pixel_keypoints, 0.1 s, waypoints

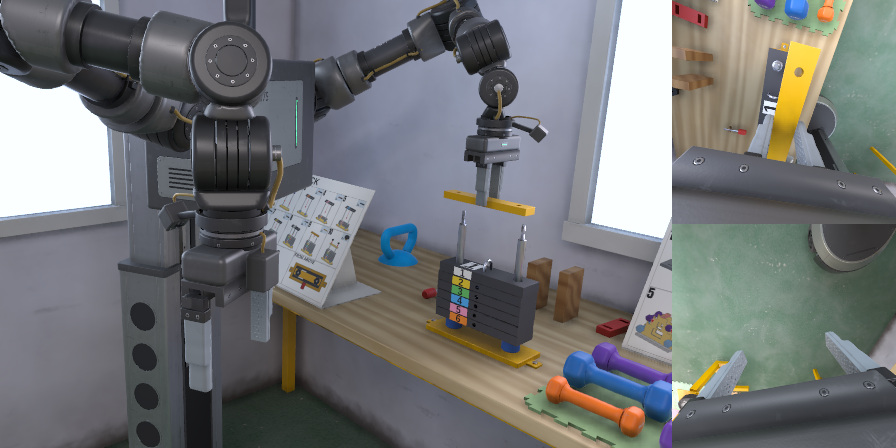R -107 133 645, -3 97 25, 36 -22 91, 110. L 292 -49 1189, -3 97 25, -76 14 -63, 29. Base. Camera 1308, 3 -97 -25

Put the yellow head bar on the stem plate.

R396524499 L659367506650460514656458498 B500500500
